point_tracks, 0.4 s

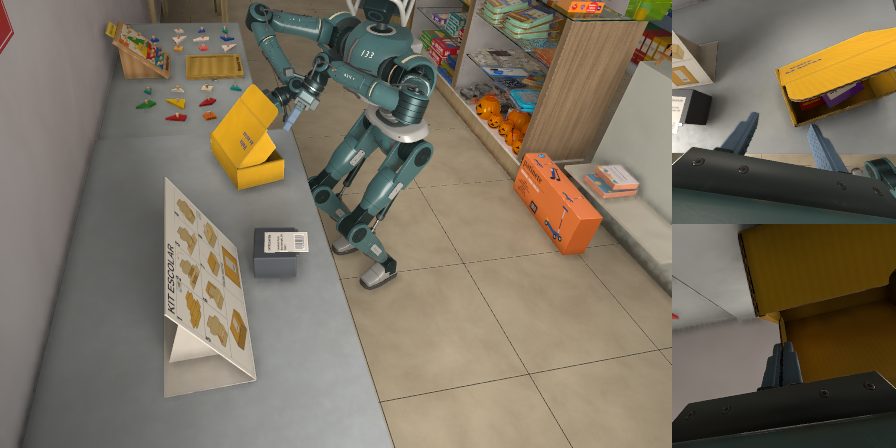R -314 -372 1696, -84 50 -19, 50 59 -64, 2. L -147 -307 1511, -56 77 30, -3 -38 92, 68. Base. Camera 972, 7 -75 -65
0: (274.0, 99.1, 1.719)
1: (242.6, 113.5, 1.703)
2: (245.0, 116.4, 1.690)
10: (308.4, 89.7, 1.475)
11: (287.9, 120.2, 1.552)
12: (286.1, 125.9, 1.470)
base: (0.000, 0.000, 0.000)

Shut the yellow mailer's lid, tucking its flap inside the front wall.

0: (274.0, 99.1, 1.720)
1: (242.7, 113.5, 1.703)
2: (244.9, 116.1, 1.690)
10: (288.7, 70.4, 1.385)
11: (283.2, 108.0, 1.478)
12: (265.9, 110.2, 1.404)
